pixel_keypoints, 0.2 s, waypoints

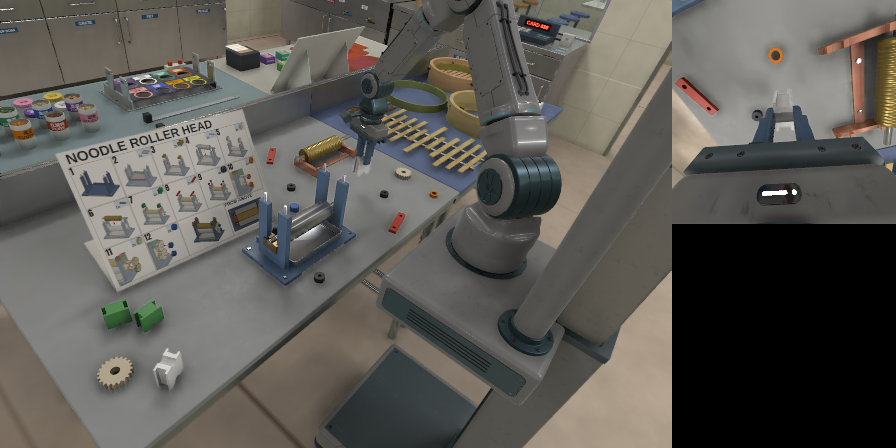R 81 -197 1220, -13 77 63, -58 -57 59, 25. Base. Camera 717, 12 -77 -63

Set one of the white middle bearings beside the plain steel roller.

R530320459526382468521377454 B500500500
